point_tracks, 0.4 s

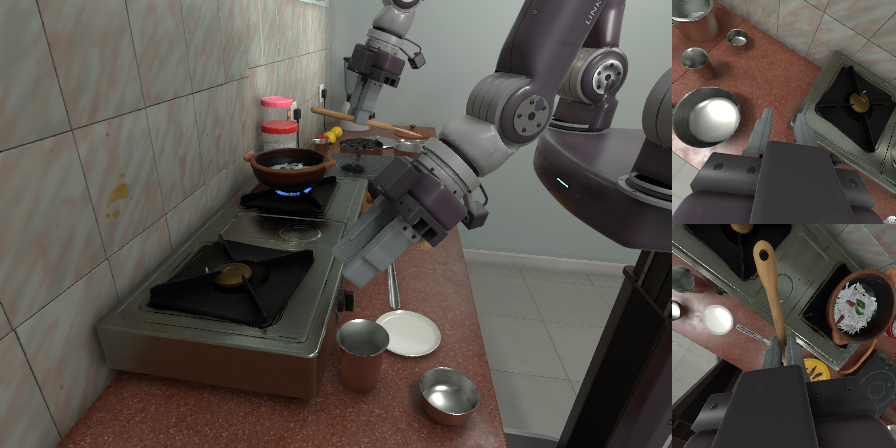R 42 -208 775, -33 87 37, -60 -49 63, 11. L 18 41 436, -70 70 15, -26 -44 86, 34. Base. Camera 511, 2 -90 -44
0: (379.3, 51.7, 0.731)
1: (361.6, 118.1, 0.766)
2: (351.6, 113.0, 0.785)
10: (432.1, 181.7, 0.418)
11: (344.3, 248.5, 0.459)
12: (358.8, 274.2, 0.413)
base: (0.000, 0.000, 0.000)

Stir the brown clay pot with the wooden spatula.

0: (358.6, 49.0, 0.791)
1: (318.0, 96.1, 0.823)
2: (316.3, 92.5, 0.839)
10: (431.5, 181.9, 0.418)
11: (343.8, 248.7, 0.459)
12: (358.3, 274.5, 0.413)
